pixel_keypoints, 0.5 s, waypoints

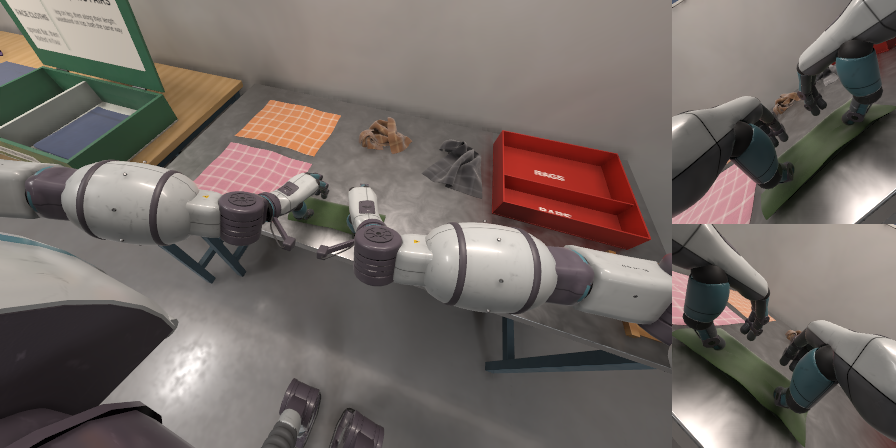R 56 -27 658, 1 15 99, 4 -99 15, 42, tips 20 31 152, 30 93 154, 6 93 155. L -60 -57 678, 22 21 95, -49 87 -7, 40, tips 20 -32 151, 30 -93 155, 6 -93 154. Base. Head 24 57. Camera 584, 0 -54 -84

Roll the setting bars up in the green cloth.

R520481506516518501518469508t505468502i500499500m500500500 L460459505468501502484457506t504537501m500500500 B500500500 E500500
